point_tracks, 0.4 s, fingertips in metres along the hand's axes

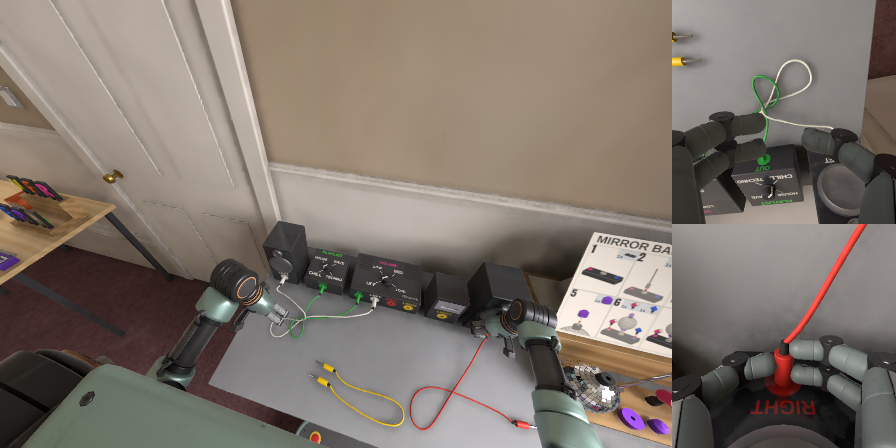R 494 365 745, 4 59 81, -98 -13 14, 9, tips 0 -14 128, 12 12 130, -12 12 130. L -189 256 651, 9 60 80, -87 -35 36, 27, tips 0 22 130, 12 -22 131, -12 -22 130. Base. Camera 815, 0 -71 -70
0: (504.1, 324.8, 0.648)
1: (488.0, 333.5, 0.743)
2: (478.8, 331.8, 0.747)
3 thumb: (0.000, -0.014, 0.128)
4 index: (0.012, 0.012, 0.130)
5 middle: (-0.012, 0.012, 0.130)
10: (254.6, 297.1, 0.556)
11: (263.9, 307.0, 0.660)
12: (276.2, 314.9, 0.643)
13 thumb: (0.000, 0.022, 0.130)
14 index: (0.012, -0.022, 0.131)
15 middle: (-0.012, -0.022, 0.130)
base: (0.000, 0.000, 0.000)

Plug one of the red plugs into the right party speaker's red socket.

0: (505.7, 323.7, 0.642)
1: (492.6, 333.2, 0.735)
2: (476.7, 330.2, 0.742)
3 thumb: (0.000, -0.024, 0.130)
4 index: (0.012, 0.023, 0.131)
5 middle: (-0.012, 0.022, 0.131)
10: (254.9, 296.7, 0.557)
11: (264.2, 306.7, 0.661)
12: (276.4, 314.6, 0.644)
13 thumb: (0.000, 0.023, 0.130)
15 middle: (-0.012, -0.021, 0.130)
